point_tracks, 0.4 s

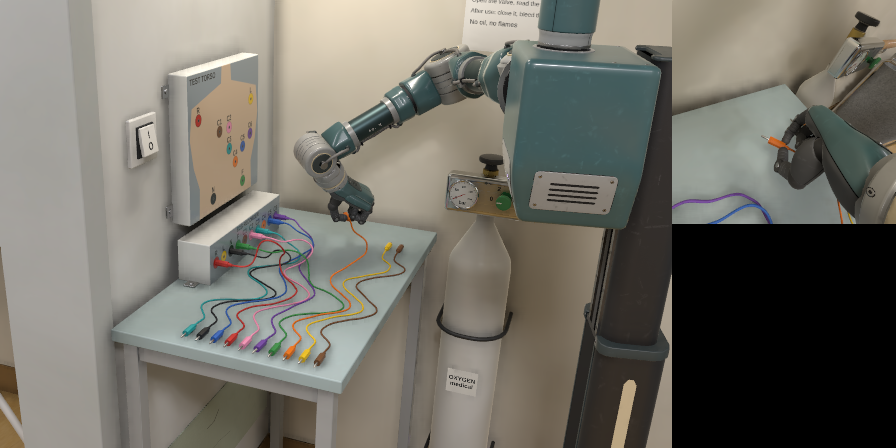R 28 -3 1685, -14 76 63, 96 -5 27, 0, tips 18 35 106, 19 55 108, 7 45 63, -10 43 56, -22 42 51. Base. Camera 656, 4 -93 -36
0: (356.6, 178.1, 1.610)
1: (343.5, 222.0, 1.683)
2: (352.3, 221.6, 1.688)
3: (0.018, 0.035, 0.106)
4: (0.019, 0.055, 0.108)
5: (0.007, 0.045, 0.063)
6: (-0.010, 0.043, 0.056)
7: (-0.022, 0.042, 0.051)
base: (0.000, 0.000, 0.000)

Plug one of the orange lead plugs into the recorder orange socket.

0: (348.7, 173.9, 1.607)
1: (330.7, 219.0, 1.672)
2: (338.4, 217.8, 1.683)
3: (0.020, 0.050, 0.098)
4: (0.022, 0.040, 0.098)
6: (-0.011, 0.042, 0.056)
7: (-0.021, 0.041, 0.051)
